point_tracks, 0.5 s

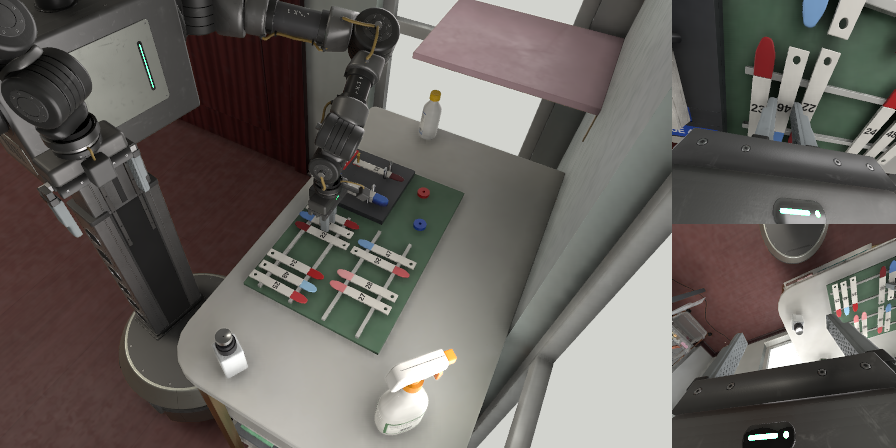R -349 -30 727, -2 64 77, 63 -59 51, 110. L -20 -4 1195, -2 64 77, -49 66 -57, 20. Base. Camera 952, 2 -64 -77
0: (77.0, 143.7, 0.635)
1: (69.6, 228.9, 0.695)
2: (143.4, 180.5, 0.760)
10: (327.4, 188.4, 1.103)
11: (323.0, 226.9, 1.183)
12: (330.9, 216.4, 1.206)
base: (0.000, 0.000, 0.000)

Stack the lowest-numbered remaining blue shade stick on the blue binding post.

0: (77.0, 143.6, 0.635)
1: (69.6, 228.8, 0.695)
2: (143.4, 180.4, 0.760)
10: (332.5, 167.7, 1.072)
11: (332.0, 208.7, 1.153)
12: (331.8, 197.8, 1.176)
